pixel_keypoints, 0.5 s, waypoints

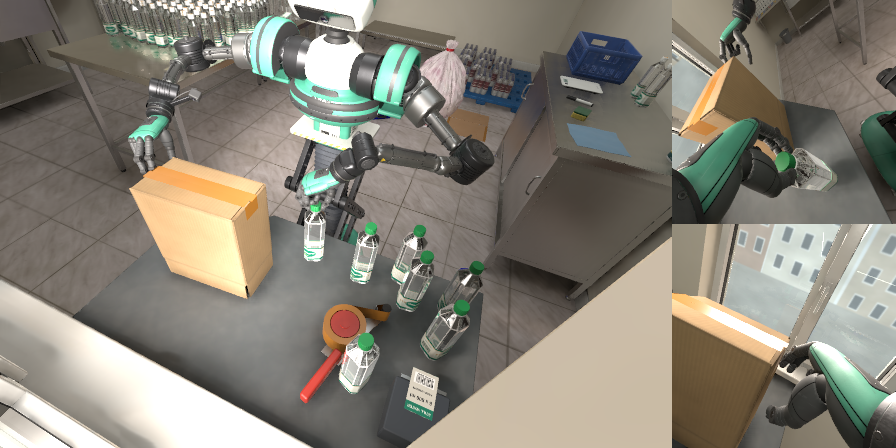R -440 -139 809, 13 94 31, -21 33 -92, 60, tips 15 9 124, 24 84 126, 6 84 125, -10 40 66, -22 39 60. L -53 -51 850, -8 69 72, 99 16 -5, 21, tips 15 -28 124, 24 -63 125, 6 -65 125, -10 -40 64, -21 -39 57. Base. Camera 792, 8 -69 -72

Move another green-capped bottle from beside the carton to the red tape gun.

R313344500339414504315421495t500500500i501500500m500500500r500500500l500500500 L481408486485466488475463487t502477492i498512496m500511496r500500495l500499496 B500500500
